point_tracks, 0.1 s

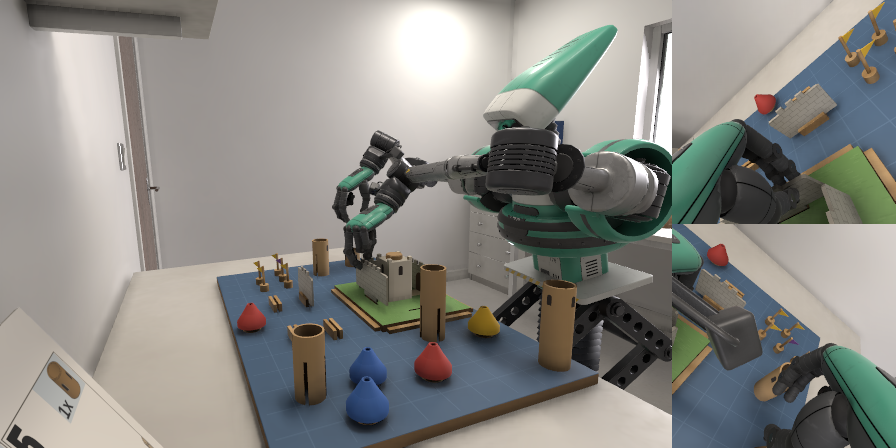R 48 -18 1084, 3 98 18, -93 9 -35, 29, tips 15 25 124, 24 69 126, 7 69 125, -10 40 66, -22 39 60. L 55 87 898, -1 100 6, 90 -2 44, 0, tips 15 -38 124, 24 -51 125, 6 -53 125, -10 -43 56, -22 -42 51. Base. Camera 347, -3 -98 -18
0: (351.8, 171.6, 1.062)
1: (361.1, 215.4, 1.093)
2: (344.4, 217.0, 1.075)
3: (0.015, 0.025, 0.124)
4: (0.024, 0.069, 0.126)
5: (0.007, 0.069, 0.125)
6: (-0.010, 0.040, 0.066)
7: (-0.022, 0.039, 0.060)
10: (359.8, 208.2, 0.891)
11: (363.2, 261.5, 0.902)
12: (355.4, 262.0, 0.893)
13: (0.015, -0.038, 0.124)
14: (0.024, -0.051, 0.125)
15: (0.006, -0.053, 0.125)
16: (-0.010, -0.043, 0.056)
17: (-0.022, -0.042, 0.051)
base: (0.000, 0.000, 0.000)

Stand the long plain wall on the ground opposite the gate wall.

0: (351.9, 171.6, 1.062)
1: (361.0, 215.4, 1.093)
2: (344.5, 217.0, 1.075)
7: (-0.021, 0.039, 0.060)
10: (359.6, 209.8, 0.892)
11: (363.1, 262.9, 0.903)
12: (355.3, 263.5, 0.894)
13: (0.017, -0.048, 0.120)
14: (0.022, -0.046, 0.123)
15: (0.006, -0.050, 0.123)
16: (-0.010, -0.044, 0.056)
